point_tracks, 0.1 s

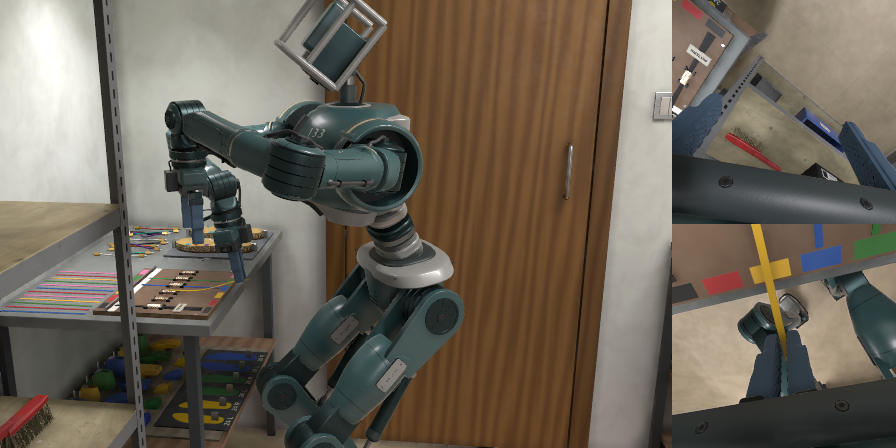R -216 117 1598, 17 96 23, 12 -26 96, 7. L -269 10 1335, 0 97 26, 34 24 -91, 110. Base. Camera 582, 0 -97 -26
0: (227.8, 223.9, 1.570)
1: (237.4, 276.9, 1.585)
2: (240.5, 272.9, 1.611)
10: (188.3, 165.1, 1.304)
11: (197.4, 237.1, 1.276)
12: (186.7, 219.9, 1.394)
base: (0.000, 0.000, 0.000)

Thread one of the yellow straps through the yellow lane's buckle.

0: (228.2, 223.7, 1.570)
1: (237.8, 276.7, 1.585)
2: (240.8, 272.8, 1.611)
